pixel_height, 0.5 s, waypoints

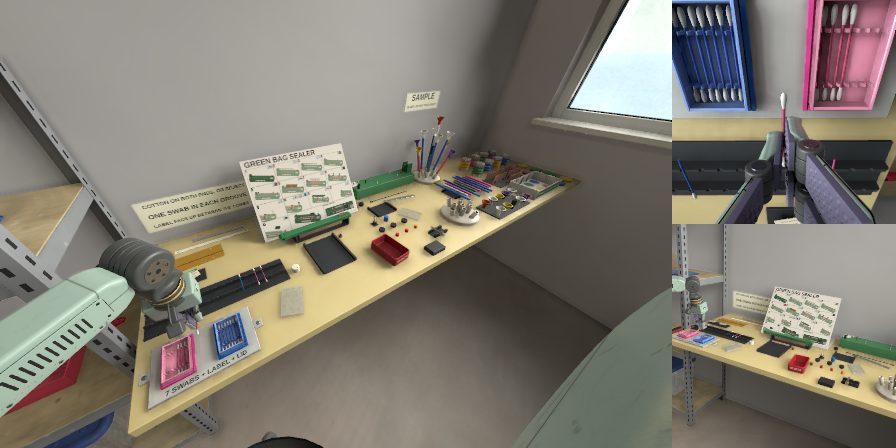R -341 499 300, -12 97 21, -86 0 -50, 1. Base. Camera 556, 0 59 80, 100 0 0

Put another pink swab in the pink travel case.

R166351049499500500499 B500500500
